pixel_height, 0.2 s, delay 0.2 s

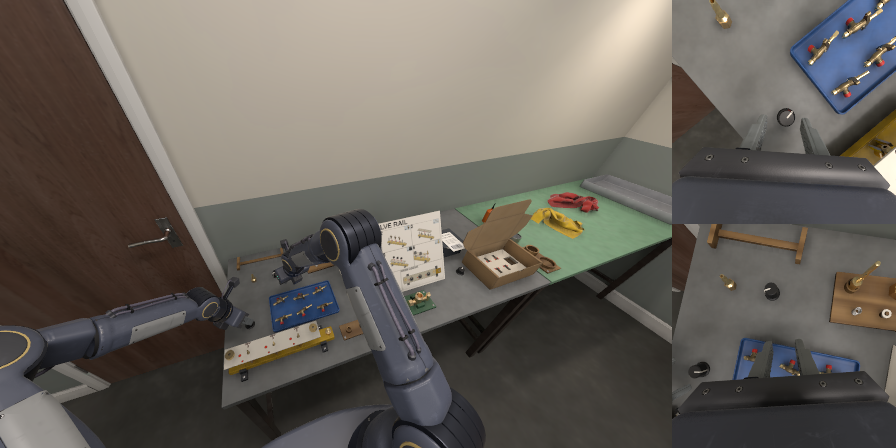R -176 704 544, -25 90 35, 82 1 57, 31. L -319 741 402, 16 93 32, 90 -1 -43, 48. Base. Head -20 39. Camera 797, 0 63 78, 100 0 0

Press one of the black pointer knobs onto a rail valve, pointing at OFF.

R289277093501500500500 L244318049501502500500 B500500500 E500500
